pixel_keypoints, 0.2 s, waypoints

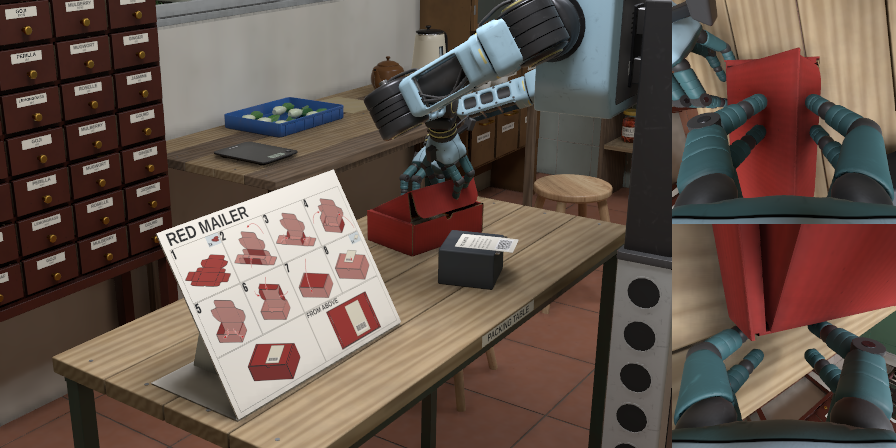R 194 -51 2253, -31 94 -15, -64 -33 -69, 45, tips 19 -30 131, 19 31 131, -19 30 131, -19 -31 131. L 250 -92 2108, 18 73 66, 64 42 -64, 35, tips 19 28 130, 19 -24 129, -19 -27 130, -19 36 131. Base. Camera 739, -1 -94 -33

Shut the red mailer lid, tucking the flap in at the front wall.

R595396500589474501571459499t500500500i500500500m500500500r500500500 L602374504619446502599430504t500501501i500498501m500505499r500495499
